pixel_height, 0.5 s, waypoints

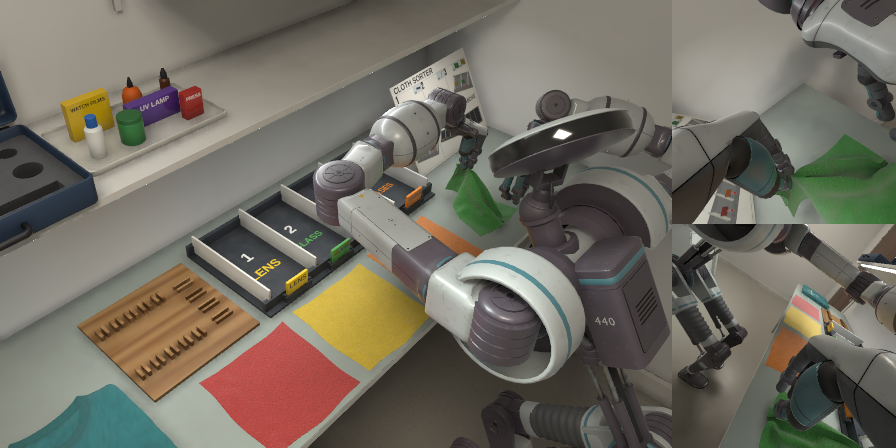R 526 1009 1389, -1 100 -1, -72 -1 -69, 13, tips 22 42 153, 30 76 155, 5 74 154. L 410 1004 1535, 2 100 1, -73 2 -69, 0, tips 19 -47 154, 30 -62 155, 5 -62 155. Base. Camera 1131, 1 63 78, 100 -2 0

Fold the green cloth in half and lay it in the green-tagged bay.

R509197099500500500539t500478500i500519499m501522500 L467162127t506469488i499518492m502510495 B500500500
